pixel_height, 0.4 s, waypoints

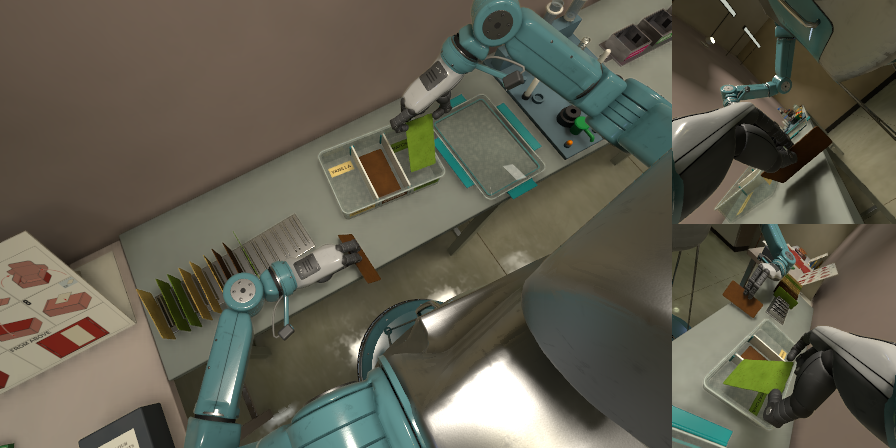R 130 636 425, 4 100 1, -93 4 -38, 33, tips 15 14 109, 16 79 108, 6 44 65. L -3 729 182, 57 77 31, -67 64 -36, 0, tips 15 -38 124, 21 -53 125, 4 -53 125. Base. Camera 786, -5 94 33, 100 5 0

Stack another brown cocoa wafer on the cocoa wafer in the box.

R417142099501498499485t500503499i501495499m500500500 L354258049500504500500t500496498i500503499m500502499 B500500500
